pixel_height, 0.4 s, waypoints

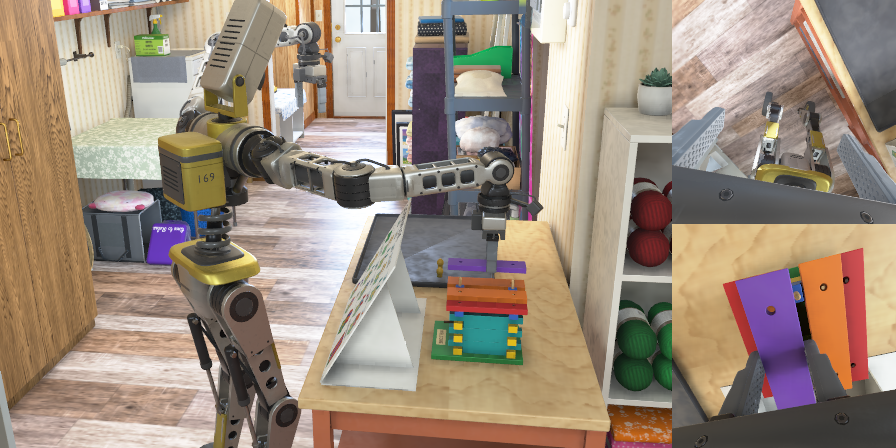R 317 611 1444, 0 100 0, -18 0 -98, 39. L -85 394 2152, 0 100 0, 57 0 -82, 110. Base. Camera 797, -1 34 94, 100 3 0

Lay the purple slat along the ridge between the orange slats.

R490268180500500500490 L310105403 B500500500
